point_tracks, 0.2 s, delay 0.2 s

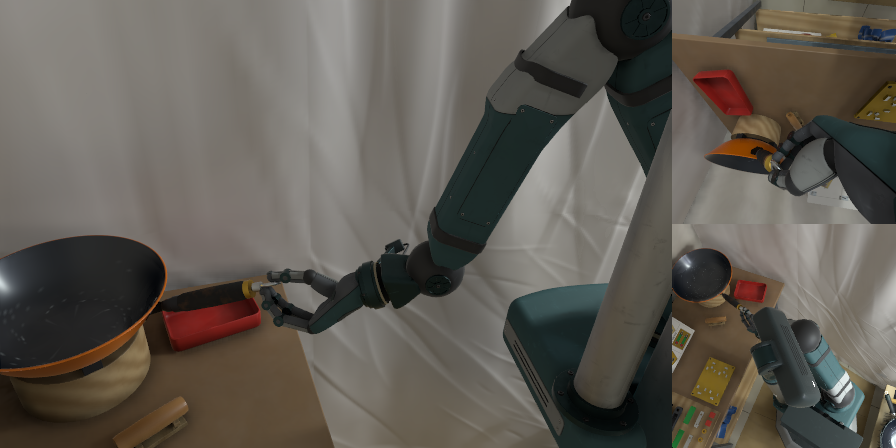R -92 91 747, -92 -35 16, -32 93 18, 8, tips 15 34 124, 24 58 125, 6 57 124. Base. Camera 1468, 1 -85 -52
0: (348.1, 316.3, 0.727)
1: (274.7, 276.4, 0.745)
2: (269.0, 294.2, 0.750)
3: (0.015, 0.034, 0.124)
4: (0.024, 0.058, 0.125)
5: (0.006, 0.057, 0.124)
base: (0.000, 0.000, 0.000)

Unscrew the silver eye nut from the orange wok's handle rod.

0: (349.8, 309.3, 0.747)
1: (274.0, 275.8, 0.744)
2: (269.7, 291.7, 0.755)
3: (0.014, 0.034, 0.124)
4: (0.024, 0.057, 0.125)
5: (0.007, 0.058, 0.125)
